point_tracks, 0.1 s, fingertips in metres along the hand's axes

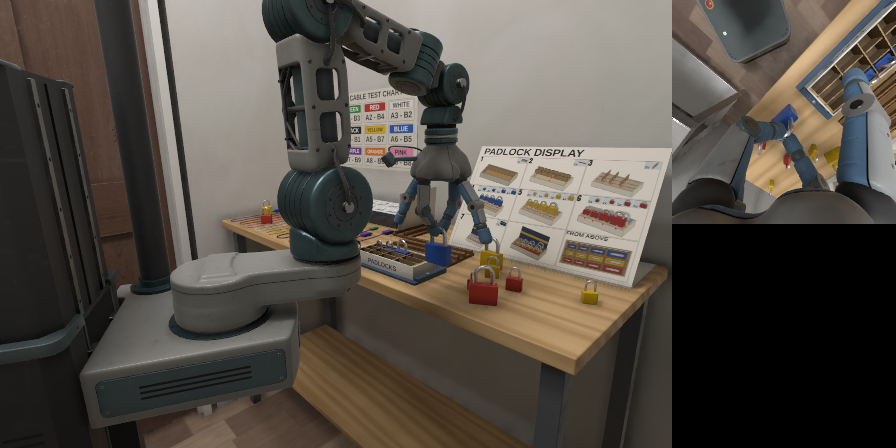R 200 7 743, 4 97 23, 79 -17 59, 1, tips 0 -10 156, 103 0 153, 0 10 156, -99 0 155. Base. Camera 1146, -4 -97 -24
0: (439.2, 164.4, 0.715)
1: (434.2, 227.4, 0.737)
2: (441.0, 225.4, 0.749)
3 thumb: (0.000, -0.010, 0.156)
4 index: (0.103, 0.000, 0.153)
5 middle: (0.000, 0.010, 0.156)
6 ring: (-0.099, 0.000, 0.155)
base: (0.000, 0.000, 0.000)

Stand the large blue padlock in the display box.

0: (429.3, 159.7, 0.765)
1: (425.1, 218.8, 0.787)
2: (431.2, 217.2, 0.799)
3 thumb: (0.000, 0.003, 0.148)
4 index: (0.100, 0.000, 0.155)
5 middle: (0.000, -0.010, 0.143)
6 ring: (-0.098, 0.000, 0.156)
